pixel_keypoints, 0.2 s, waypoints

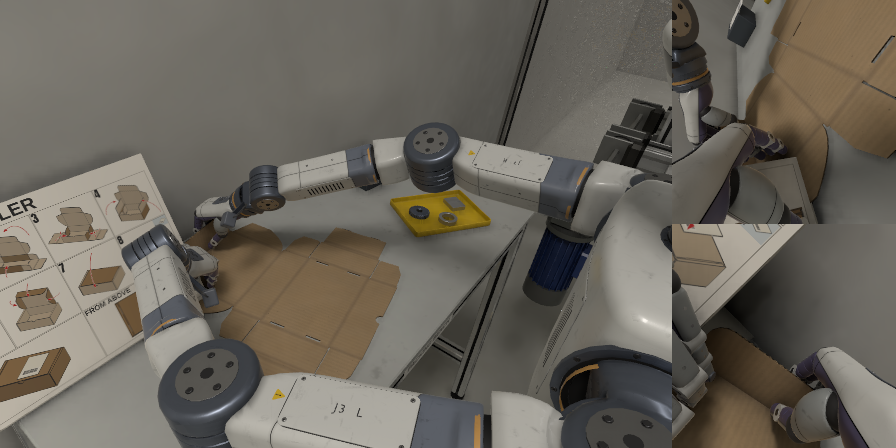R -279 41 1035, -24 75 61, -89 -42 17, 0, tips 17 42 123, 21 55 124, 9 54 125, -13 55 122, -28 63 109. L -279 135 904, -36 66 66, -49 46 -74, 89, tips 18 5 125, 22 -94 127, 4 -104 125, -12 -105 122, -28 -103 103. Base. Camera 675, 7 -82 -57

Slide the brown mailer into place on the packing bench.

R384459520384524519377518519t502534479i499487494m496484491r502490496l500499500 L362550501329633501373582504t488499498i499491498m500500500r500500500l500500500 B500500500
